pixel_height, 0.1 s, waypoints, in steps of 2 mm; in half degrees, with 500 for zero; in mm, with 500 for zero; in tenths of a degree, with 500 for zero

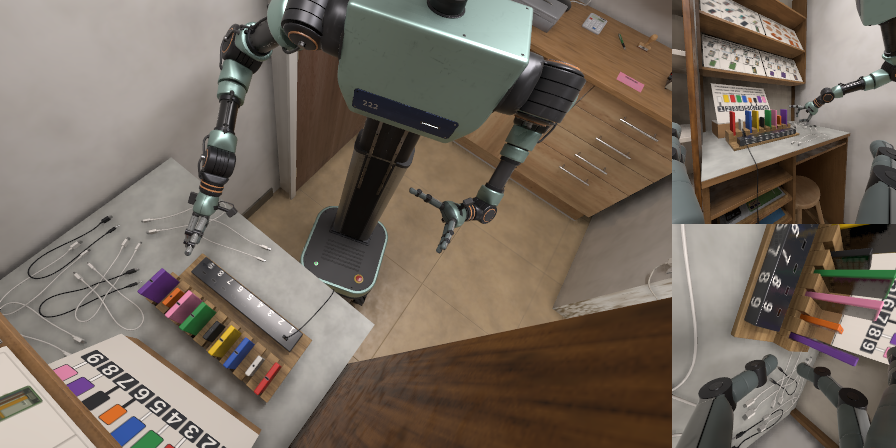R -292 869 339, -30 64 -71, 1 -74 -67, 61, tips 0 -16 145, 12 103 128, -12 21 147. L 355 802 417, -94 -20 -27, -29 5 96, 126, tips 0 96 132, 12 -103 128, -12 -103 128. Base. Camera 1848, 11 90 43, 99 -12 0

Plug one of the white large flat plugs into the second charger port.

R188237484493528481501t500500499m500500500 L422217523t500500500i500500500m500500500 B500500499
